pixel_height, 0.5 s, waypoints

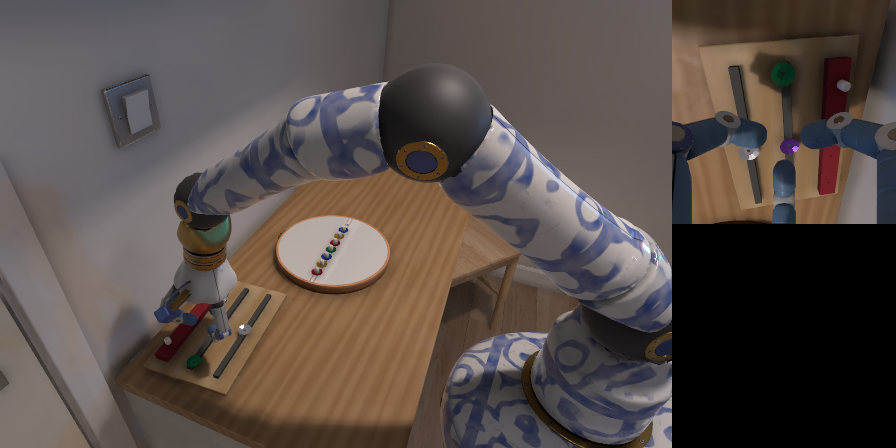R -201 549 482, -14 99 4, -61 -12 78, 29, tips 0 -23 133, 19 11 133, -19 11 133. Base. Camera 626, 2 58 82, 100 -3 0

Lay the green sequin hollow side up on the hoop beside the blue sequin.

R190347051495500484499t500501500i500500500m500500500 B500500500
